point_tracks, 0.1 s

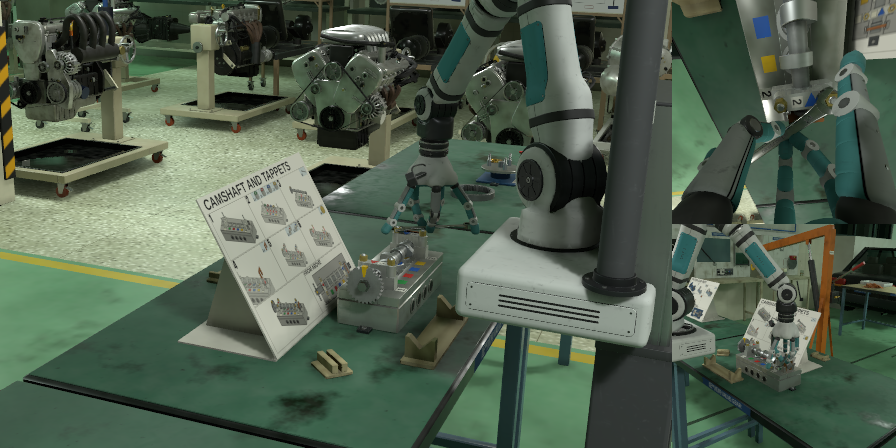R 192 2 1923, -3 96 29, -10 -30 95, 10, tips 0 -11 145, 95 -30 143, 8 12 147, -6 13 147, -89 -29 145. Base. Camera 674, 3 -96 -29
0: (431.5, 167.3, 1.888)
1: (429.6, 226.2, 1.908)
2: (426.8, 221.8, 1.937)
3: (0.000, -0.011, 0.145)
4: (0.095, -0.030, 0.143)
5: (0.008, 0.012, 0.147)
6: (-0.006, 0.013, 0.147)
7: (-0.089, -0.029, 0.145)
base: (0.000, 0.000, 0.000)

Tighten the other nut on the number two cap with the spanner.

0: (431.7, 167.5, 1.890)
1: (430.4, 226.3, 1.911)
2: (426.8, 222.3, 1.938)
3: (-0.001, 0.013, 0.127)
4: (0.100, -0.032, 0.140)
5: (0.007, -0.009, 0.136)
6: (-0.002, -0.012, 0.132)
